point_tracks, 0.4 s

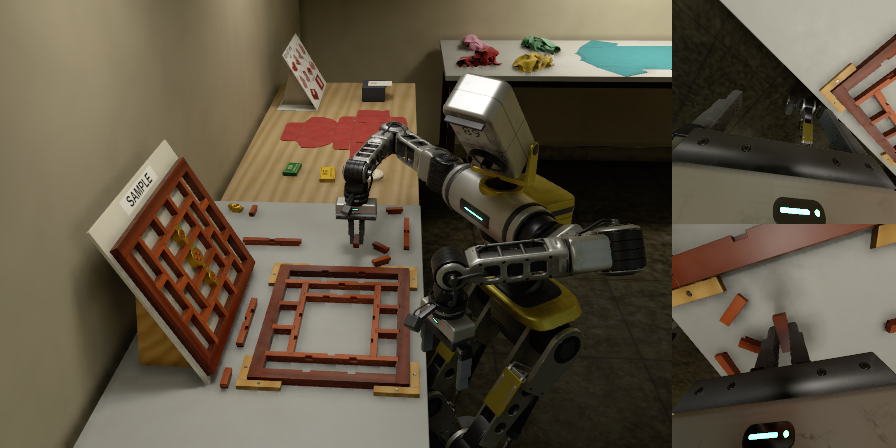R 58 43 1951, 2 88 48, -99 -4 11, 15. L 201 260 1292, 2 88 48, -42 -43 80, 110. Base. Camera 1028, -2 -88 -48
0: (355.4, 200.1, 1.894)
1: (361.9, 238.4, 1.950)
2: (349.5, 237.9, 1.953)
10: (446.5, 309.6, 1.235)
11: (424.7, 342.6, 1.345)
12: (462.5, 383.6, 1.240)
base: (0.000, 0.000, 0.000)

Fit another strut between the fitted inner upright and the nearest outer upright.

0: (348.1, 214.9, 1.817)
1: (352.2, 254.2, 1.874)
2: (344.9, 254.0, 1.876)
10: (446.4, 309.7, 1.235)
11: (424.6, 342.6, 1.344)
12: (462.4, 383.7, 1.240)
